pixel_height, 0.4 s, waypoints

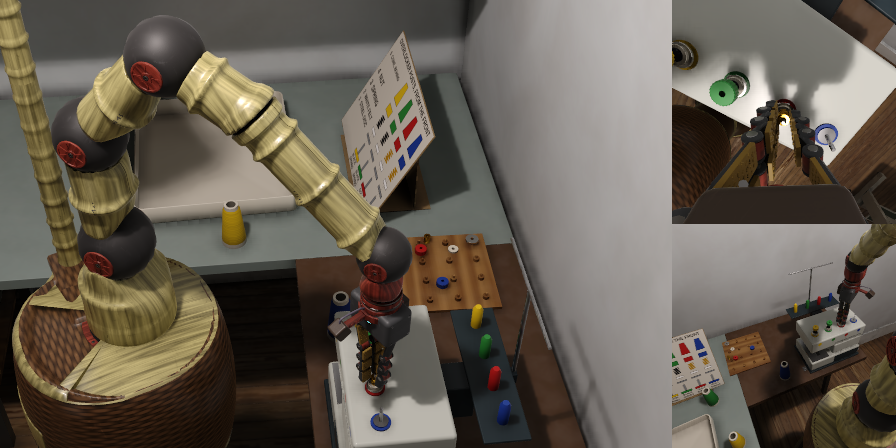R 68 1262 984, -1 100 1, 63 2 -78, 13. Base. Camera 1521, 0 69 73, 100 0 0

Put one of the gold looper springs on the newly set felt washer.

R375371258500500500507 B500500500
